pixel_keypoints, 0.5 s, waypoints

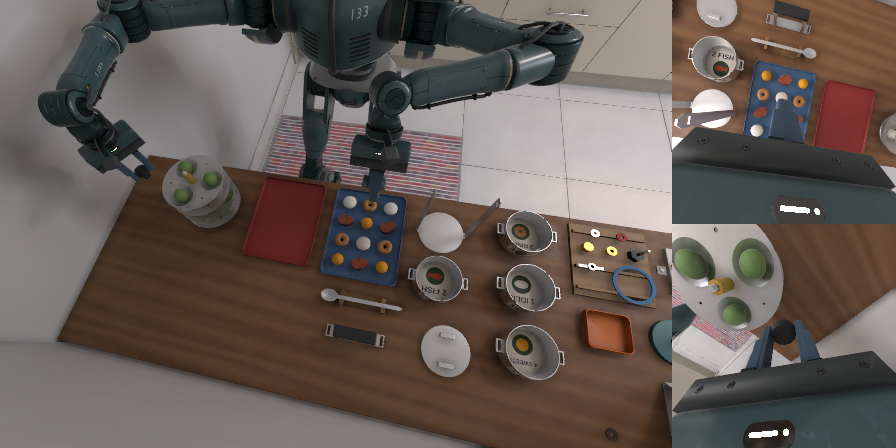R -480 -131 750, 6 39 92, -69 68 -24, 31. L 82 -63 655, -5 78 62, -97 -18 14, 0. Base. Camera 833, -6 -37 -93

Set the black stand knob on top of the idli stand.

R296357465334396473325418468 L545377500531454501543456500
